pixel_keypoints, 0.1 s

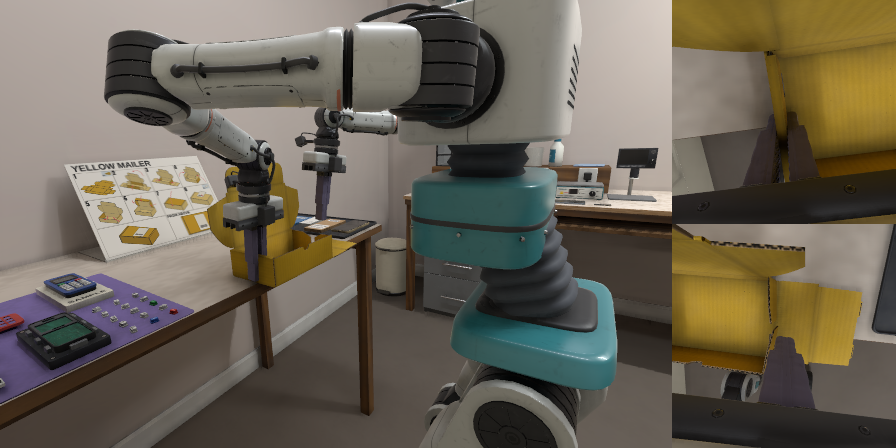R -41 -23 938, -9 98 16, 61 -8 79, 0. L -176 110 766, -4 96 29, 56 -22 80, 9. Base. Camera 300, -4 -97 -23

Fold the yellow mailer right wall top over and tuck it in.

R501420535492483522496484521 L418500503423574498417578507 B500500500
